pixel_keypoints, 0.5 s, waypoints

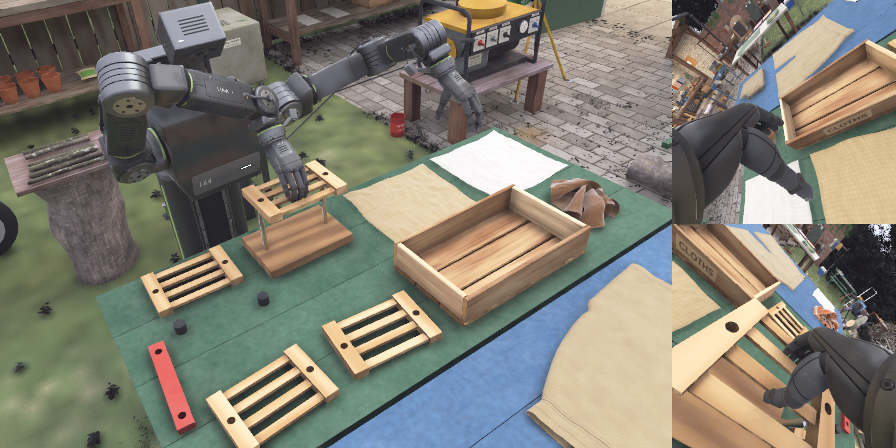R -93 -82 1250, 7 79 60, 57 47 -68, 50, tips 13 9 104, 17 72 105, 3 72 105, -10 72 102, -23 68 92. L 286 -245 1302, 6 80 60, -75 -36 56, 81, tips 13 10 103, 18 -89 104, 3 -90 105, -11 -90 102, -24 -88 86. Base. Camera 858, -6 -80 -60

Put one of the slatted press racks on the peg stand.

R448382519449442514461457523t499536489i501479497m500488497r500494499l500500500 L622274500 B500500500
